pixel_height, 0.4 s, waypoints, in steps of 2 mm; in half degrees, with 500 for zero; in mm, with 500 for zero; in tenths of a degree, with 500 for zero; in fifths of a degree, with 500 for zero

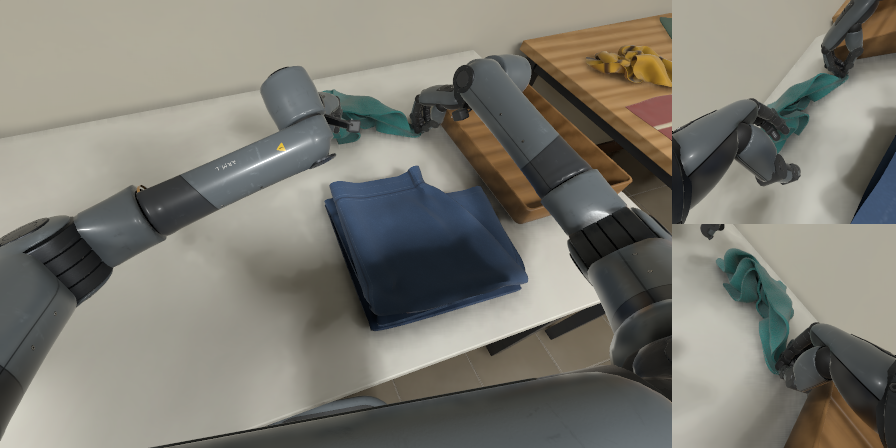R 208 524 625, -5 100 6, -63 -8 77, 0, tips 16 50 119, 24 56 123, 6 55 123, -13 52 121. L -16 462 523, 4 99 12, -20 13 -97, 50, tips 17 -13 123, 27 -80 125, 6 -80 125, -16 -80 121. Base. Head -9 56. Camera 1340, 0 83 56, 100 0 0

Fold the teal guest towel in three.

R427126416499500499505t501484504i500504501m500504501r499508500 L327138439t500500500i500500500m500500500r500500500 B500500500 E500499
